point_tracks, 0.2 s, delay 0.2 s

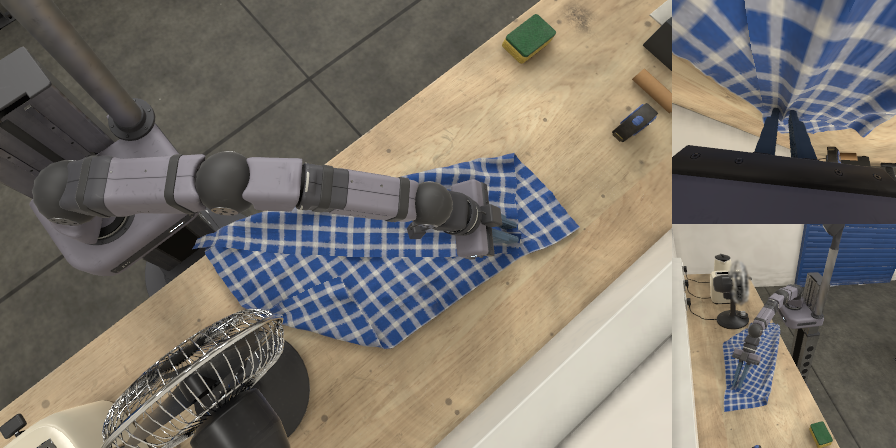R 335 16 931, 70 17 69, -2 -97 26, 17. Camera 926, 0 -26 -97
0: (477.4, 220.9, 0.848)
1: (509.2, 240.9, 0.927)
2: (507.0, 222.2, 0.936)

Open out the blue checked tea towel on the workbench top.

0: (478.6, 220.5, 0.846)
1: (510.3, 240.6, 0.925)
2: (508.1, 221.9, 0.934)
